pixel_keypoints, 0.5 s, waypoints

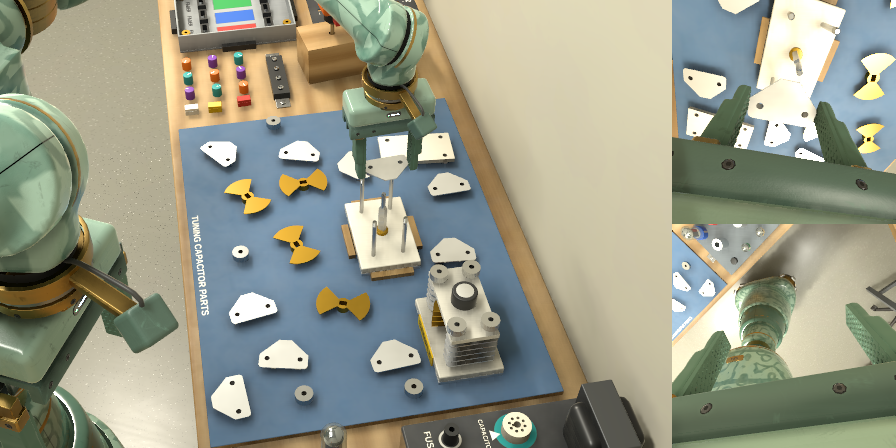R -179 115 654, 0 68 73, -30 70 -65, 110. L 68 -82 1269, 1 68 73, -97 17 -14, 61. Base. Camera 1864, 0 -68 -73

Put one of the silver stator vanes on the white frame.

R207581500 L547306501517415502569405500 B500500500
